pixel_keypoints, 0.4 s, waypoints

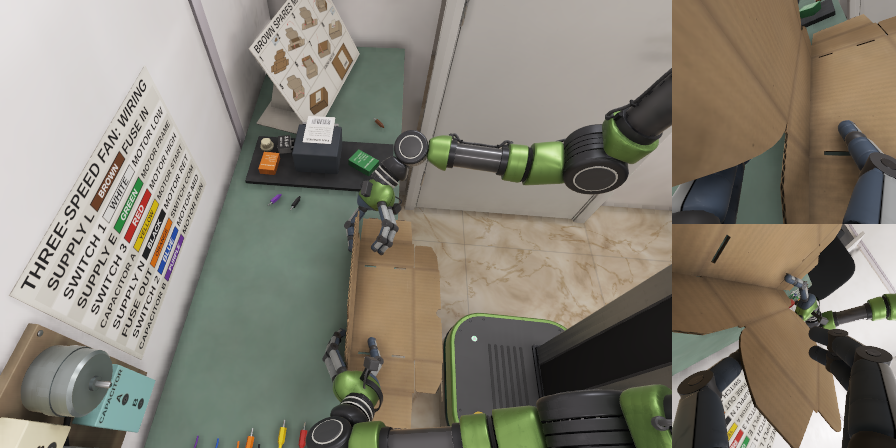R 64 46 836, -23 94 -26, 74 -1 -68, 53, tips 0 -36 145, 12 34 146, -12 34 146. L 16 237 792, -20 -55 81, 90 22 38, 58, tips 0 68 144, 12 -7 146, -12 -7 146. Base. Camera 1706, -4 -52 -85

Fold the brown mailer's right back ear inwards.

R540447541523521573540525570t500501500i500500500m500500500 L524752517527681522488671510t500522491i500506495m500504497 B500500500
